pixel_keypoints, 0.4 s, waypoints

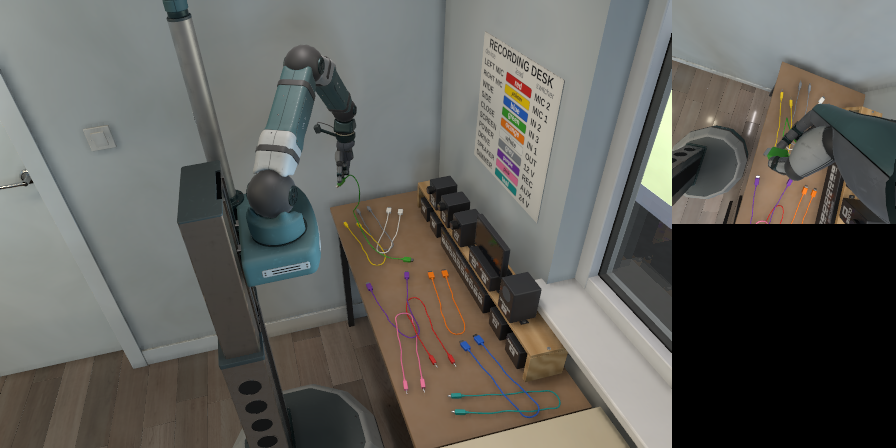R 17 -149 1694, -10 99 -6, 24 8 97, 6, tips 16 33 124, 16 62 125, 6 45 62. Base. Camera 1219, -9 -79 -60

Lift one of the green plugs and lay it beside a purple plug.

R507392511511441505511443499t501516495i502483494m500500500 B500500500
